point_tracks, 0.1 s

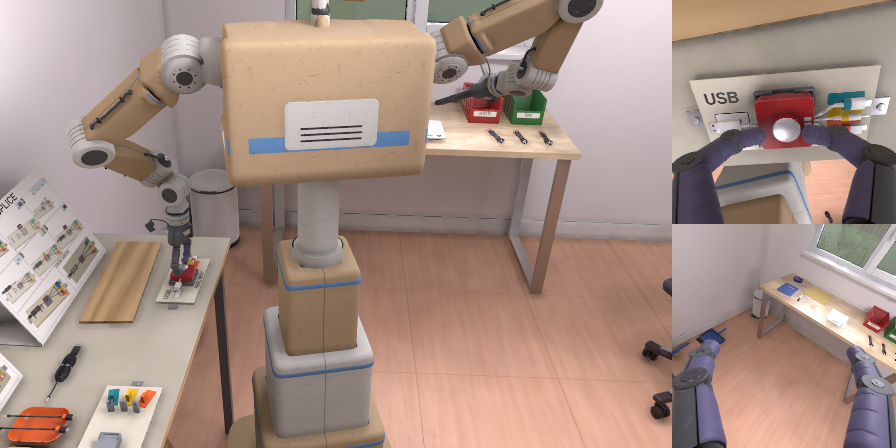R 340 -357 1737, -42 -6 90, 83 -42 36, 126, tips 0 -74 146, 0 74 147. L -411 120 1717, -3 87 49, 7 -48 87, 33, tips 0 25 130, 0 -24 131. Base. Camera 1001, 3 -87 -49
0: (488.2, 85.4, 1.629)
1: (439.2, 100.8, 1.711)
2: (480.2, 82.4, 1.764)
3: (0.000, -0.074, 0.146)
4: (0.000, 0.074, 0.147)
10: (177.8, 228.8, 1.658)
11: (184.5, 262.4, 1.740)
12: (179.1, 273.0, 1.694)
13: (0.000, 0.025, 0.130)
14: (0.000, -0.024, 0.131)
base: (0.000, 0.000, 0.000)

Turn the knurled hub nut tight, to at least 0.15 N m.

0: (488.3, 85.4, 1.629)
1: (439.2, 100.8, 1.711)
2: (480.3, 82.4, 1.764)
10: (177.6, 229.0, 1.659)
11: (184.3, 262.5, 1.741)
12: (178.9, 273.3, 1.694)
